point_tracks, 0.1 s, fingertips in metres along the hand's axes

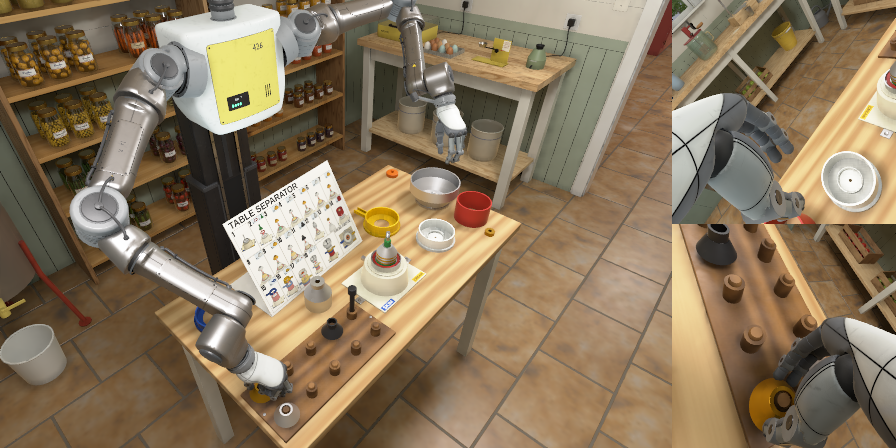R -169 384 1028, -22 69 69, 97 21 11, 43, tips 13 19 134, 25 77 136, 7 80 135, -11 44 69. L 341 -216 1359, 2 78 63, -37 -58 73, 42, tips 14 -21 134, 26 -80 135, 7 -80 135, -11 -44 71. Base. Camera 971, -1 -78 -63
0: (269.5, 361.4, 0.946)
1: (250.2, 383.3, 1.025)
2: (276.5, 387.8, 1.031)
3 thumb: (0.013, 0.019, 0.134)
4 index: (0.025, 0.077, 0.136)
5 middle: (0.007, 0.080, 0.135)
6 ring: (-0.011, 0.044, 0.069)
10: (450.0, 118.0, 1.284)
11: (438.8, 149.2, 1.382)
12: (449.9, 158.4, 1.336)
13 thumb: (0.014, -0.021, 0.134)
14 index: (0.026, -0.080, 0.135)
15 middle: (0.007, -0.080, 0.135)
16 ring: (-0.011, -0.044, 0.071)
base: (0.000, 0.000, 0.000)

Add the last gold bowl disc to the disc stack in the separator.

0: (269.5, 361.2, 0.945)
1: (253.5, 383.7, 1.025)
2: (273.3, 387.1, 1.030)
3 thumb: (0.014, 0.025, 0.133)
4 index: (0.025, 0.073, 0.135)
5 middle: (0.007, 0.078, 0.135)
6 ring: (-0.011, 0.044, 0.066)
10: (450.0, 118.1, 1.283)
11: (438.8, 149.3, 1.382)
12: (450.0, 158.5, 1.336)
13 thumb: (0.014, -0.022, 0.134)
16 ring: (-0.011, -0.044, 0.070)
